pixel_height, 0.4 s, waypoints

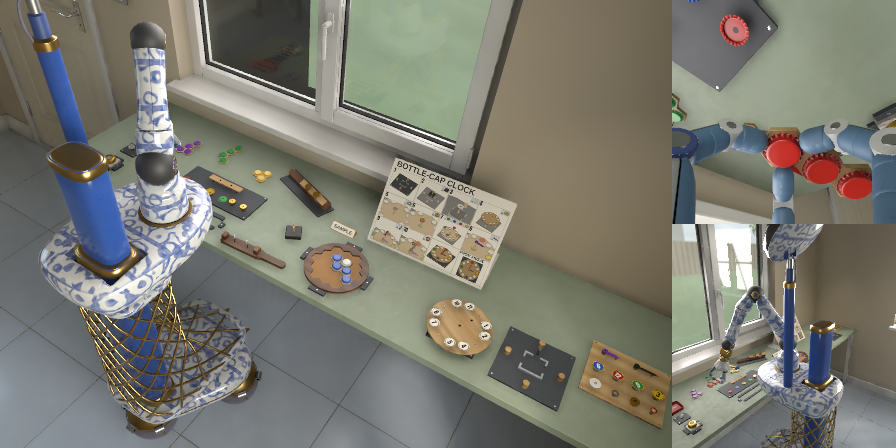R -560 1207 1657, -7 95 31, -96 -16 25, 30, tips 0 -23 132, 20 11 132, -20 11 132. Base. Camera 1352, 4 69 73, 100 -6 0

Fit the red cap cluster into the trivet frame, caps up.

R207147160511553504485t500509495i488492492m512492492 B500500500
